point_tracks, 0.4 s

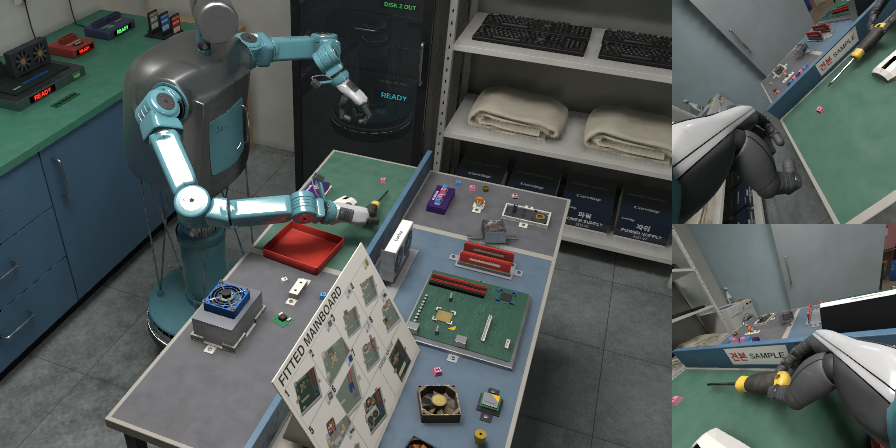R 83 -28 1939, 36 2 93, 90 26 -35, 19, tips 15 29 124, 19 62 125, 5 63 124. L 60 -321 2209, -1 81 58, -92 -23 31, 13, tips 17 -27 106, 17 -67 108, 6 -44 74. Base. Camera 1987, 1 -82 -58
0: (350.1, 211.8, 1.827)
1: (358.6, 211.4, 1.945)
2: (371.1, 214.9, 1.932)
3: (0.015, 0.029, 0.124)
4: (0.019, 0.062, 0.125)
5: (0.005, 0.063, 0.124)
10: (354.7, 87.2, 2.139)
11: (349.0, 121.2, 2.214)
12: (358.7, 123.2, 2.204)
13: (0.017, -0.027, 0.106)
14: (0.017, -0.067, 0.108)
15: (0.006, -0.044, 0.074)
base: (0.000, 0.000, 0.000)

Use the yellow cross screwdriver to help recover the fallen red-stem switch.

0: (349.5, 206.1, 1.817)
1: (360.4, 206.6, 1.933)
2: (368.2, 208.7, 1.925)
3: (0.019, 0.067, 0.106)
4: (0.020, 0.036, 0.113)
5: (0.005, 0.052, 0.120)
10: (354.6, 87.3, 2.139)
11: (348.9, 121.3, 2.214)
12: (358.6, 123.2, 2.204)
